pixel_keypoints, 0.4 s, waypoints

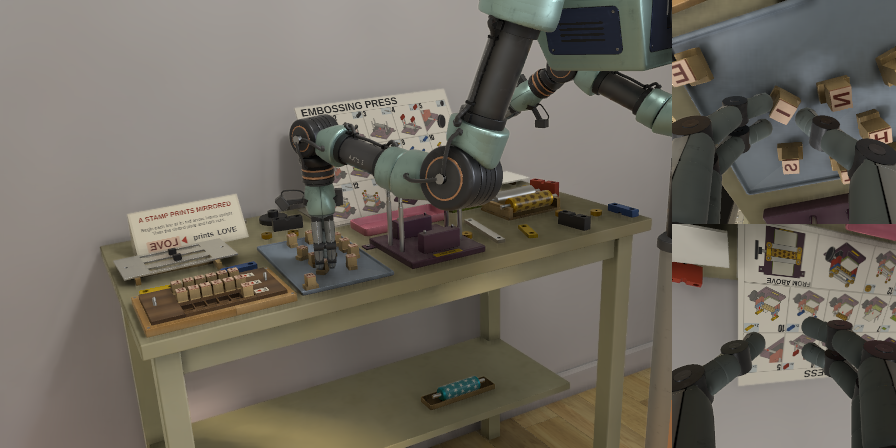R 358 -233 1576, -52 41 75, -72 24 -64, 29, tips 0 -24 146, 12 22 147, -12 22 147. L -21 64 1292, 7 95 30, -8 -29 95, 18, tips 0 18 145, 12 -17 146, -12 -17 147. Base. Camera 479, -7 -95 -30

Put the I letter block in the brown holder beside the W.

R690306500659347502645351499t500500500i500500500m500500500 L483459501487546497488553504t500495500i500505500m500505500 B500500500
